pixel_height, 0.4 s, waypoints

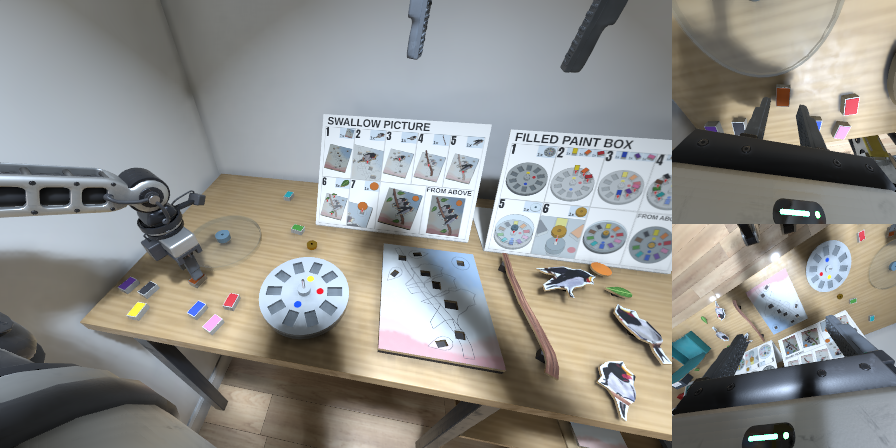R 127 35 257, 0 100 0, -91 0 42, 110. L -321 456 359, 0 100 0, 81 0 -58, 37. Base. Head 25 42. Camera 510, 0 67 74, 100 0 0

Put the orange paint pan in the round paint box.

L190267053500478500500 B500500500
